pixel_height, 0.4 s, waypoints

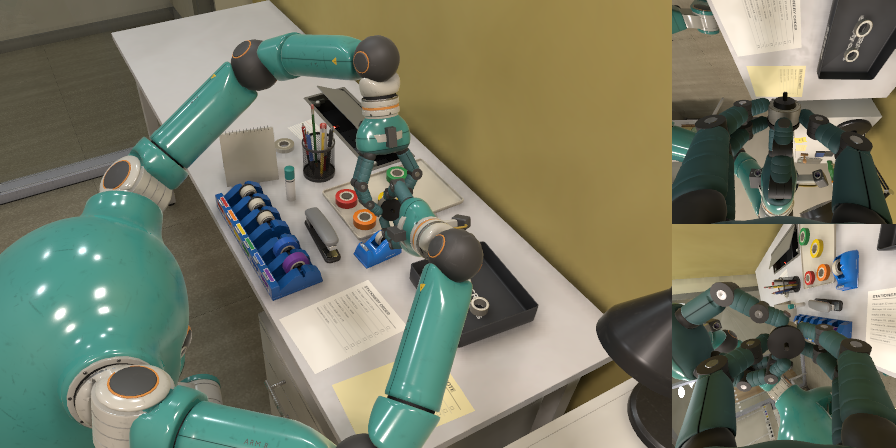R 90 690 791, -29 40 87, 10 92 -39, 25, tips 0 -21 144, 12 22 146, -12 21 146. L 87 685 799, 11 91 -40, 95 3 32, 31, tips 0 24 145, 12 -23 146, -12 -25 147. Base. Camera 985, 0 68 74, 100 0 0

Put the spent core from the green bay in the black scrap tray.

R389207295500500500485t500541473i500464482m500464482 L387201300500500500485t500482494i500514496m500516495 B527472486
